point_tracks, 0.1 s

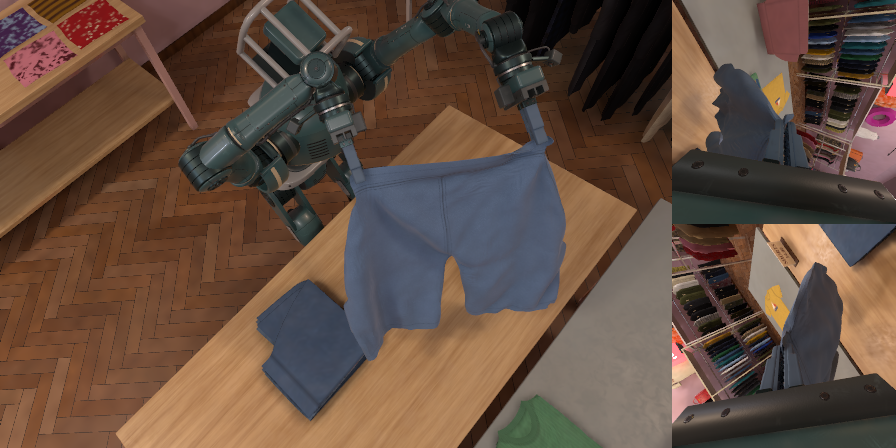R 43 -90 898, 36 92 14, 0 -15 99, 4. L 381 -162 884, 35 94 3, -4 5 -100, 4. Base. Camera 2135, -12 -48 -87
0: (335.5, 115.4, 0.881)
1: (358.1, 176.0, 0.887)
2: (357.5, 175.3, 0.910)
10: (516.2, 76.4, 0.880)
11: (540.4, 136.1, 0.872)
12: (535.4, 137.7, 0.896)
base: (0.000, 0.000, 0.000)

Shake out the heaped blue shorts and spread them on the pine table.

0: (334.2, 106.8, 0.922)
1: (355.9, 164.7, 0.925)
2: (355.3, 164.4, 0.951)
10: (507.5, 69.2, 0.920)
11: (530.4, 126.2, 0.914)
12: (526.6, 127.8, 0.934)
